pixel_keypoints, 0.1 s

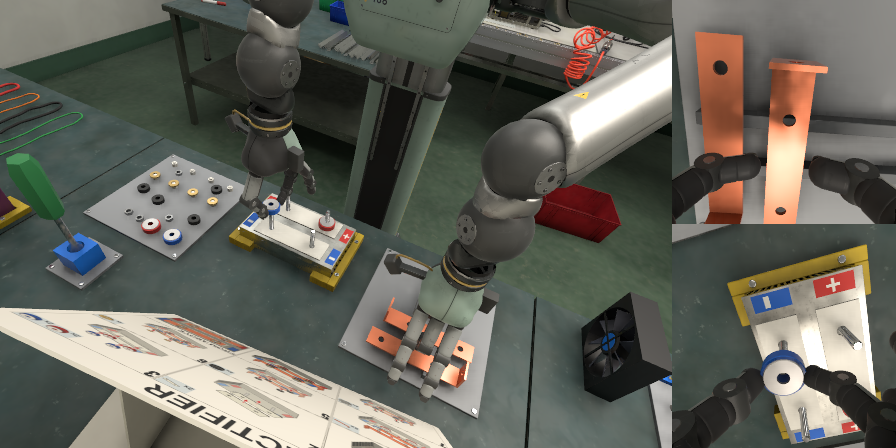R -109 -35 588, -12 69 72, 58 -54 61, 25, tips 0 -23 145, 23 79 145, 0 21 146, -23 79 145. L 141 162 540, -13 68 72, 43 -61 66, 30, tips 0 25 129, 23 -102 129, 0 -22 131, -23 -103 129. Base. Camera 517, 12 -69 -72

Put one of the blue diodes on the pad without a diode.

R435381505430476512443464497t500510496i500500500m500484494r500500500 L617589500592632503584674497t500500500i500500500m500500500r500500500 B500500500
